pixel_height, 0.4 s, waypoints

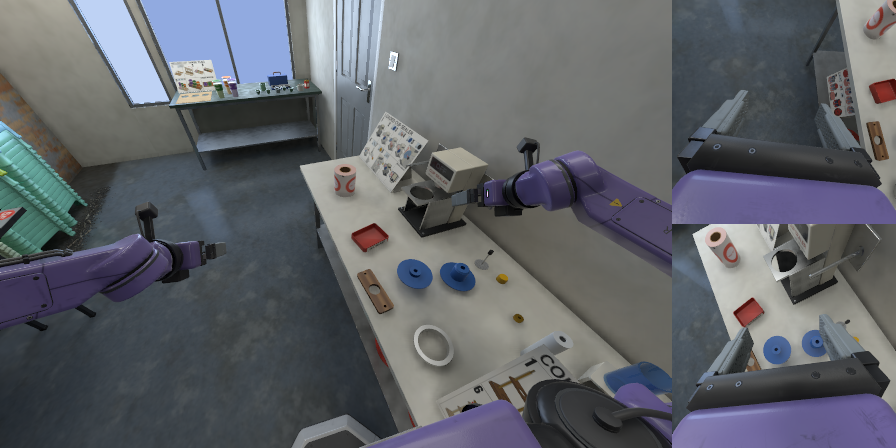R 347 351 445, -2 72 70, 100 0 3, 94. L -318 414 335, -11 70 70, 99 0 16, 94. Base. Camera 732, 0 70 72, 100 0 0

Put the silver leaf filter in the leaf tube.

R475199379501500499500 L198250317500501500500 B500500449
